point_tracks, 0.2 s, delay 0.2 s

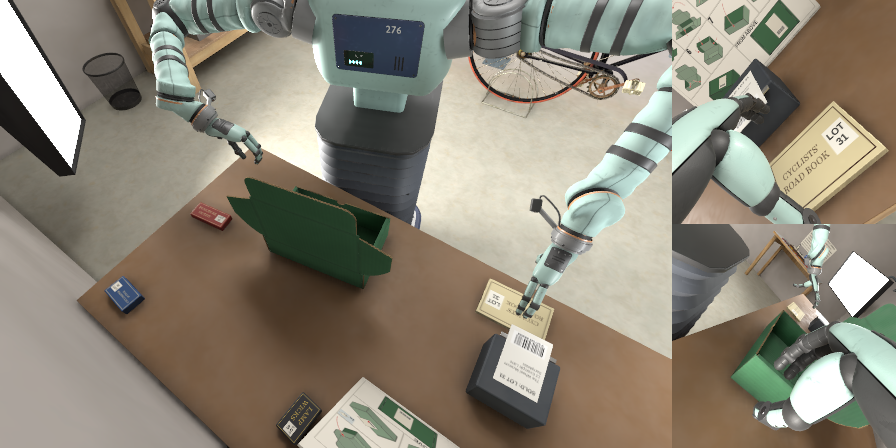R -209 -164 857, 28 59 76, 86 19 -47, 36, tips 13 15 104, 18 64 105, 3 64 105. L 395 128 720, 4 56 83, 53 -71 46, 81, tips 13 31 89, 17 -110 90, 3 -108 92. Base. Camera 761, -5 -56 -83
0: (223.6, 114.8, 0.766)
1: (240.6, 154.3, 0.870)
2: (257.9, 156.6, 0.844)
3: (0.013, 0.015, 0.104)
4: (0.018, 0.064, 0.105)
5: (0.003, 0.064, 0.105)
10: (556.2, 257.0, 0.621)
11: (534.7, 266.5, 0.743)
12: (521.1, 305.6, 0.697)
13: (0.013, 0.031, 0.089)
14: (0.017, -0.110, 0.090)
15: (0.003, -0.108, 0.092)
base: (0.000, 0.000, 0.000)

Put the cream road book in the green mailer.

0: (223.6, 114.8, 0.766)
1: (240.6, 154.2, 0.870)
2: (257.9, 156.6, 0.844)
4: (0.018, 0.063, 0.105)
5: (0.003, 0.063, 0.105)
10: (546.2, 270.9, 0.640)
11: (526.8, 277.8, 0.762)
12: (513.1, 316.6, 0.716)
13: (0.012, 0.026, 0.094)
14: (0.017, -0.104, 0.095)
15: (0.003, -0.103, 0.097)
